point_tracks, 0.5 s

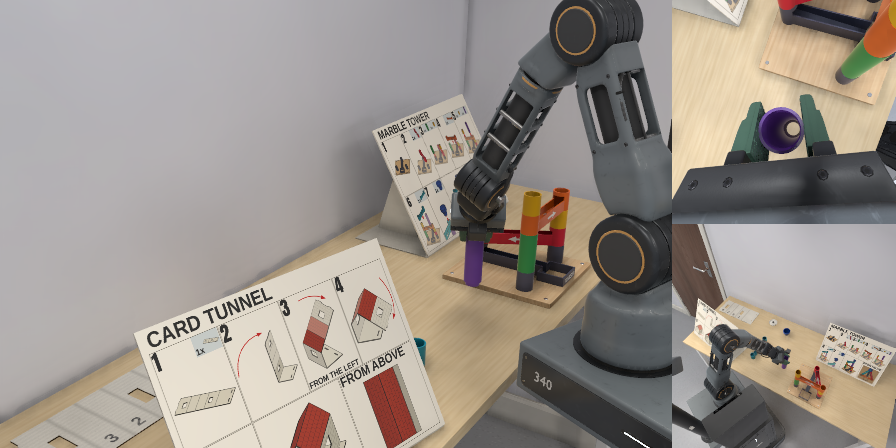R 262 12 1577, 9 42 90, 99 5 -12, 33. Base. Camera 765, 0 -93 -38
0: (478.3, 200.9, 1.469)
1: (460.2, 228.8, 1.580)
2: (488.7, 230.2, 1.574)
base: (0.000, 0.000, 0.000)

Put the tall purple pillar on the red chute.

0: (497.9, 165.1, 1.528)
1: (471.5, 199.8, 1.627)
2: (480.9, 198.7, 1.632)
